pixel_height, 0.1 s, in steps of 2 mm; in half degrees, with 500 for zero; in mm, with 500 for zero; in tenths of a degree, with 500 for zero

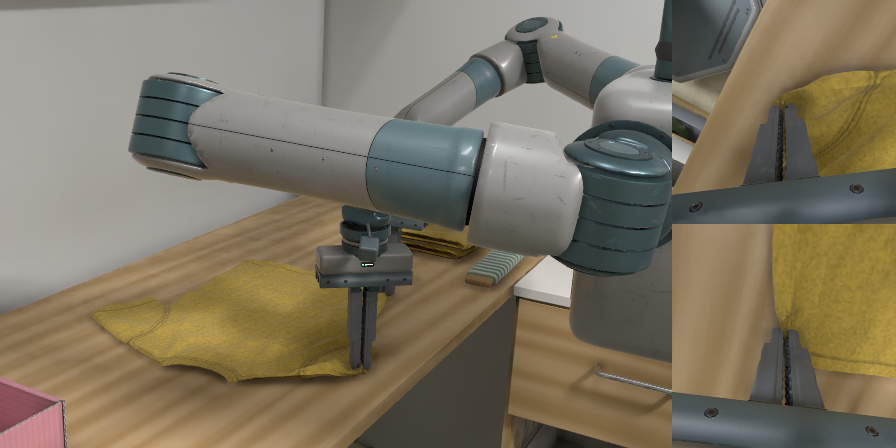R 107 558 1467, 0 100 0, -92 0 39, 4. L 55 556 1171, 1 100 0, -99 1 -17, 4. Base. Camera 1372, 1 29 96, 100 -4 0

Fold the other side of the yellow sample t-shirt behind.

R384286407500500500501 L358356409500500500502 B500500500
